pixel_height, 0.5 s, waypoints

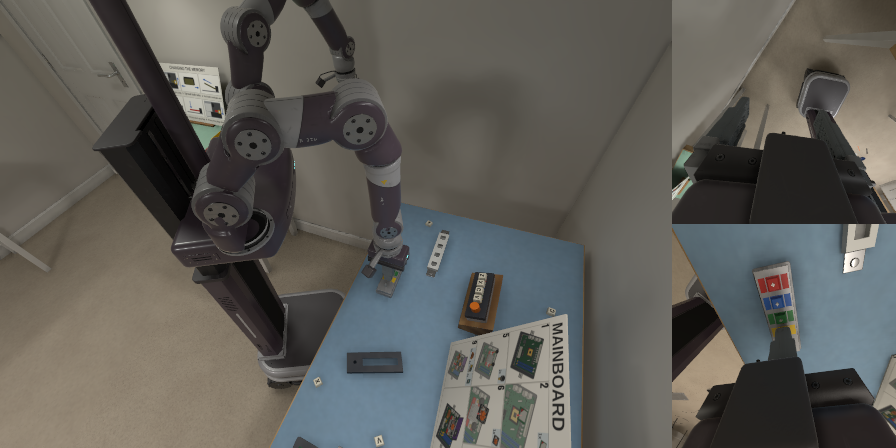R 44 761 478, 1 100 1, 90 0 -44, 0. L -32 599 1072, 0 100 0, 5 0 -100, 94. Base. Camera 805, -10 74 66, 99 13 0

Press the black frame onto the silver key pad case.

R388268068500500500500 L348111207500500500500 B500500500
